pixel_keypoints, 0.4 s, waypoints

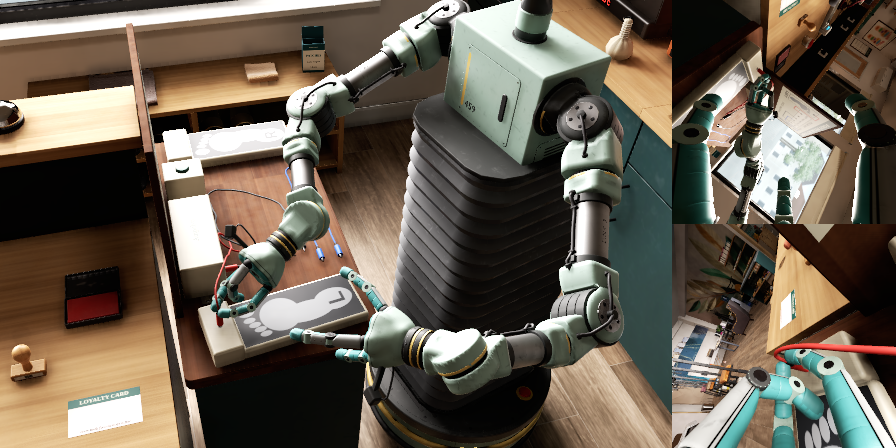R -218 156 1329, -68 68 -27, 18 51 84, 16, tips 0 28 100, 8 4 147, -10 4 147. L -9 156 1137, -81 -17 56, -58 15 -80, 142, tips 0 82 147, 71 -41 147, -71 -41 147. Base. Camera 1122, 3 -73 -68

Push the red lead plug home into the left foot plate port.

R429554499382617504385623494t500500500i492497496m508497496 L557671500
